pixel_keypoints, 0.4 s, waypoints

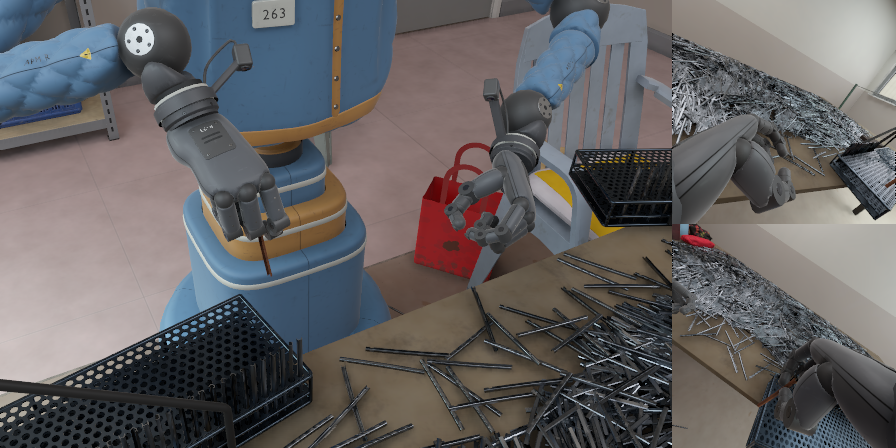R -84 11 679, 14 80 58, 55 43 -72, 0, tips 17 36 107, 24 53 108, 6 44 66, -13 41 59. L 157 14 789, -79 61 -6, -48 -55 68, 5, tips 17 -31 108, 25 -62 109, 6 -44 75, -13 -40 67. Camera 586, 3 -79 -62

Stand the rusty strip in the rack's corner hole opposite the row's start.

R377379520388519514399533511t501503499i500498499m500500500r500500500 L696415517617490519631508515t500501500i500500500m500500500r500500500
